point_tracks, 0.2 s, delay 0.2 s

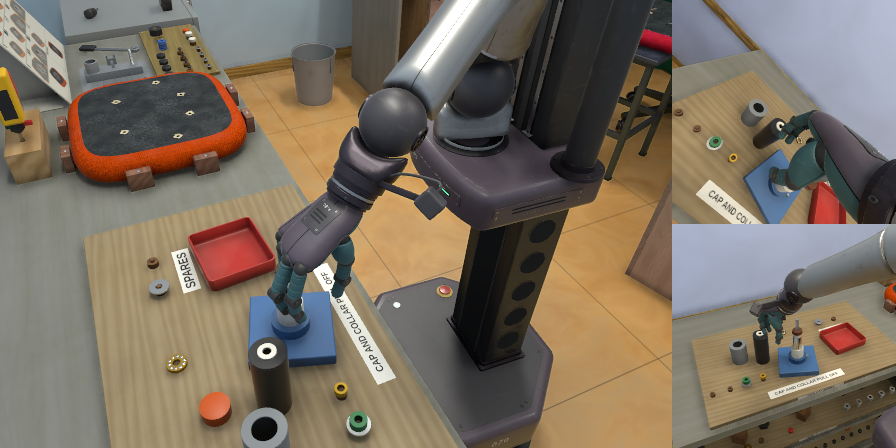R -23 94 694, -1 77 64, -82 36 -45, 45, tips 15 17 124, 24 77 126, 7 77 125, -10 40 66, -21 39 59. Camera 1478, 0 -76 -65
0: (315.6, 224.2, 0.618)
1: (337.7, 287.2, 0.709)
2: (294.1, 309.0, 0.679)
3: (0.015, 0.017, 0.124)
4: (0.024, 0.077, 0.126)
5: (0.007, 0.077, 0.125)
6: (-0.010, 0.040, 0.066)
7: (-0.021, 0.039, 0.059)

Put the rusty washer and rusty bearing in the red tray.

0: (282.0, 149.3, 0.625)
1: (309.0, 221.5, 0.716)
2: (262.9, 238.3, 0.689)
3: (0.015, 0.016, 0.124)
7: (-0.022, 0.039, 0.060)
